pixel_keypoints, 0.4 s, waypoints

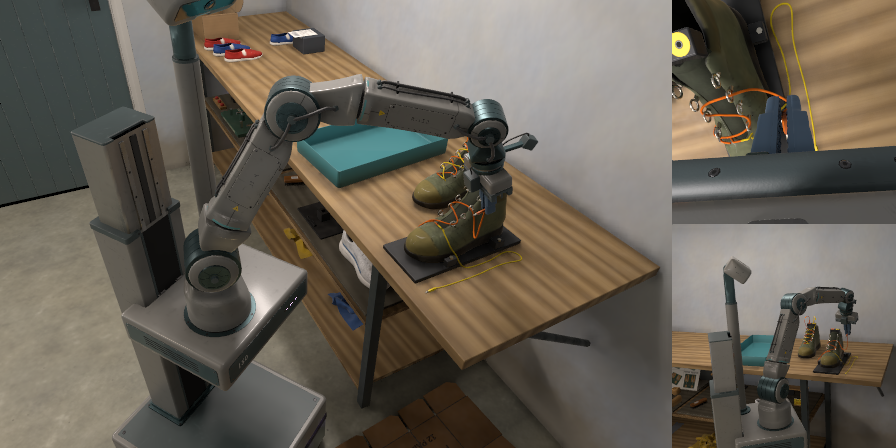R 328 -39 1075, 24 65 72, 31 65 -69, 5. Base. Camera 820, 4 -78 -62

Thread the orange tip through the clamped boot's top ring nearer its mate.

R631413517645460510645470517 B500500500
